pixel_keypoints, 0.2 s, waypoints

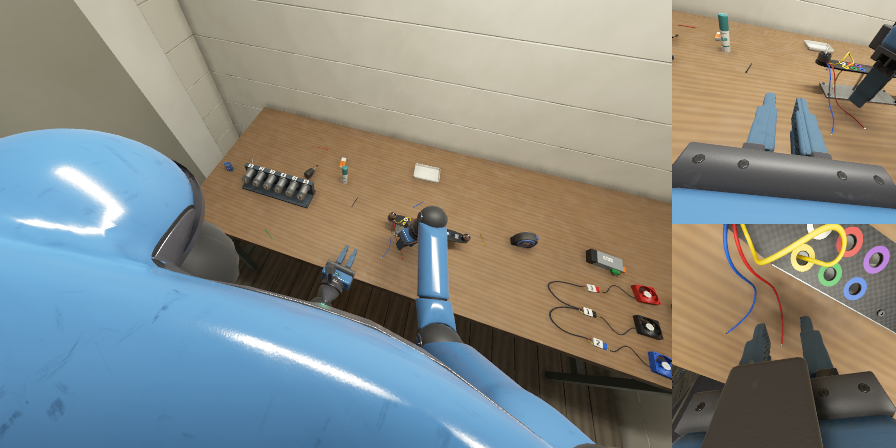R 255 75 853, -7 40 92, 95 -25 18, 36. L 48 96 792, 43 -69 59, 90 38 -21, 20. Base. Camera 1654, 0 -49 -87

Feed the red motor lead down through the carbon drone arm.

R575505514559531509572525506 L498583500 B500500500
